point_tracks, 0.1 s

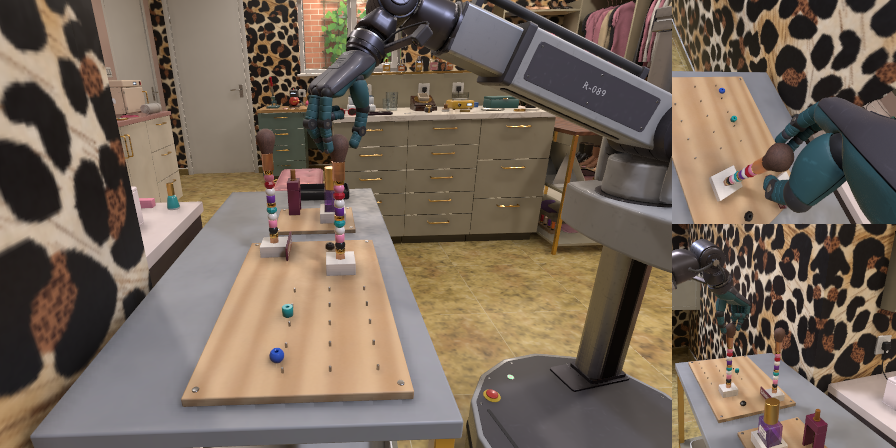R 6 -129 613, 2 93 37, -84 22 -50, 38, tips 15 21 122, 24 74 123, 6 75 123, -8 31 78, -18 32 70. Base. Camera 316, -2 -94 -35
0: (337.3, 58.1, 0.569)
1: (354.1, 138.8, 0.627)
2: (323.3, 143.0, 0.598)
3: (0.015, 0.021, 0.122)
4: (0.024, 0.074, 0.123)
5: (0.006, 0.075, 0.123)
6: (-0.008, 0.031, 0.078)
7: (-0.018, 0.032, 0.070)
base: (0.000, 0.000, 0.000)

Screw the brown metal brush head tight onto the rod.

0: (337.1, 58.2, 0.571)
1: (348.0, 138.6, 0.634)
2: (327.9, 143.3, 0.593)
3: (0.015, 0.024, 0.122)
4: (0.024, 0.071, 0.123)
5: (0.006, 0.071, 0.123)
6: (-0.009, 0.031, 0.078)
